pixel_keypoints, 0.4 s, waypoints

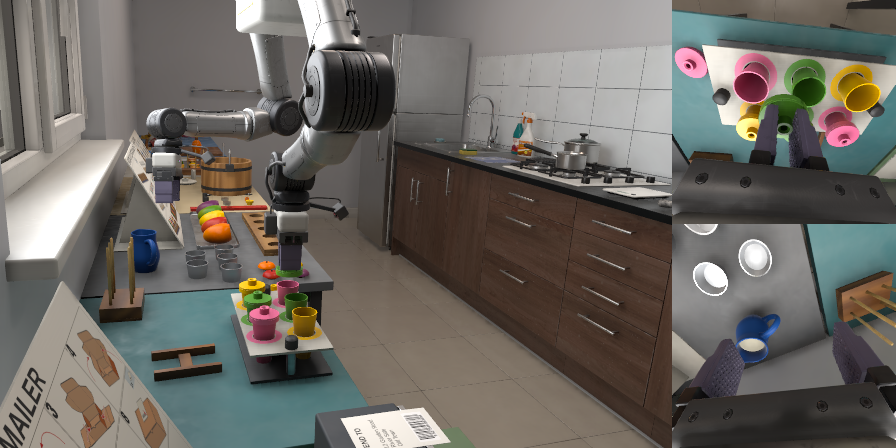R -402 -64 1349, -1 100 9, 13 9 -99, 94. L -88 71 1068, -4 97 24, 20 24 -95, 16. Base. Camera 1262, 4 -97 -24

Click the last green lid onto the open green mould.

R331383500 L462473478461571481460564475 B500500500
